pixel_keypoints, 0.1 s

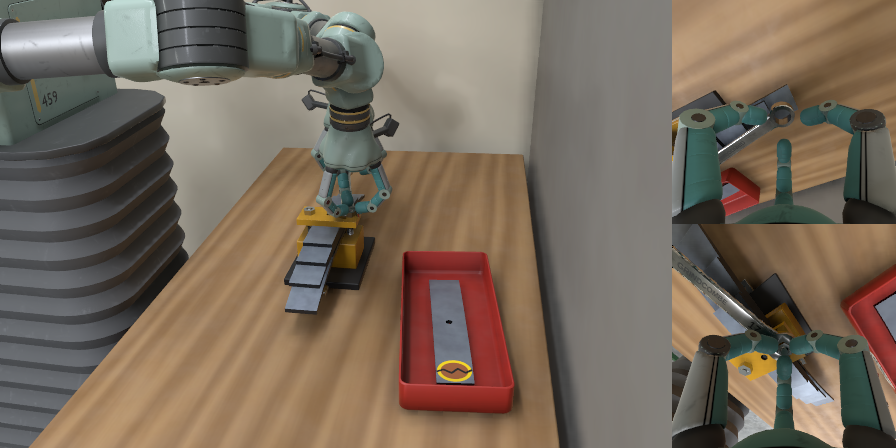R 23 -22 1029, 2 84 54, 23 52 -82, 15, tips 0 -16 133, 13 8 132, -13 8 132. L 27 -99 1191, 4 86 51, 11 -51 85, 40, tips 0 28 132, 25 -14 133, -24 -14 132. Base. Camera 1368, -4 -90 -44

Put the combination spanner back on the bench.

R513382502510473504517494499t500500500i503503503m495503505 L510327502512409500511429504t500499500i501500500m500500500 B500500500
